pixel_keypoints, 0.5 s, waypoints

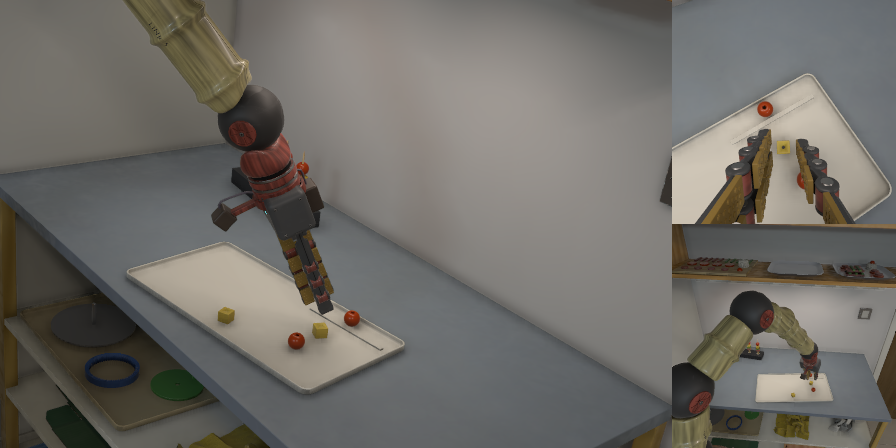R -24 95 1331, 29 82 50, 30 42 -86, 27. Base. Camera 691, 12 -91 -40

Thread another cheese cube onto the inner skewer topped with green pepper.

R451538515474628514484652514 B500500500
